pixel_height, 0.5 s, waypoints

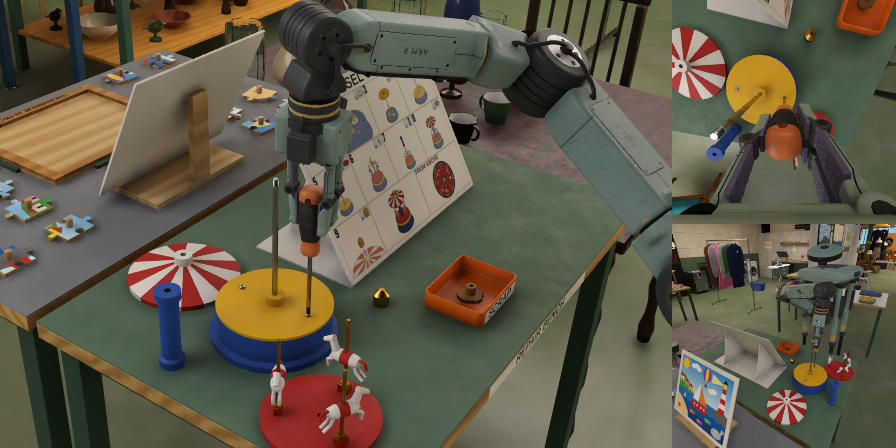R -6 612 1024, 1 100 4, 92 1 -38, 31. Base. Camera 835, 2 52 85, 100 -4 0

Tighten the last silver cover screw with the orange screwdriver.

R309209227499421501491 B500500500
